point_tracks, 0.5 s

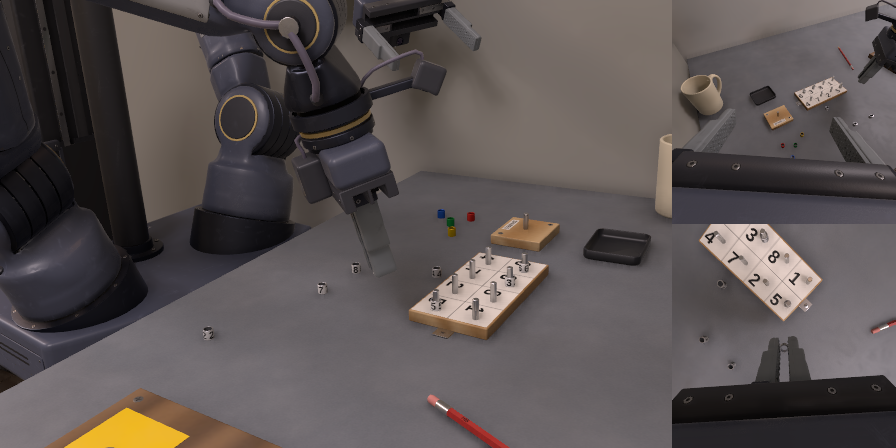R 40 30 638, 30 87 39, 23 33 -92, 9. L 125 -224 897, 44 69 -58, -90 29 -33, 110. Camera 318, -6 -94 -34
0: (338.7, 135.3, 0.592)
1: (373.9, 250.6, 0.652)
2: (382.9, 262.4, 0.625)
10: (387.3, 1.1, 0.967)
11: (387.9, 58.9, 0.876)
12: (474.4, 37.8, 0.919)

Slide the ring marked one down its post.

0: (442.0, 153.5, 0.577)
1: (468.5, 270.3, 0.636)
2: (481.9, 281.5, 0.612)
10: (387.6, 1.2, 0.967)
11: (388.1, 59.0, 0.876)
12: (474.7, 37.8, 0.919)
